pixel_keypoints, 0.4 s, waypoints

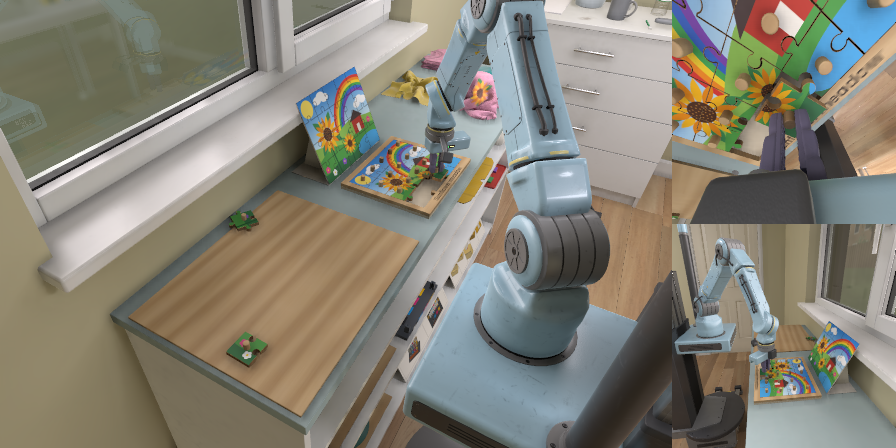R 251 -145 1205, 1 77 64, 97 -16 19, 11. Base. Camera 1504, 0 -77 -63

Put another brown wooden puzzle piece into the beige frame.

R602355504592418505600417503 B500500500
